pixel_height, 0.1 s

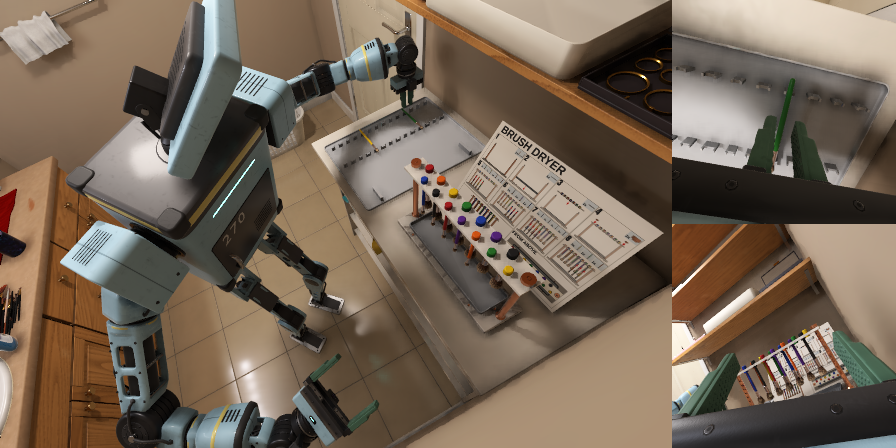R -104 684 75, 77 -45 45, 61 31 -73, 99. L 115 826 1070, 0 100 -1, 90 1 43, 18. Base. Camera 906, -17 82 54, 98 20 0

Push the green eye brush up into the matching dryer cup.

R352382222 L406103071501500500500 B500500500
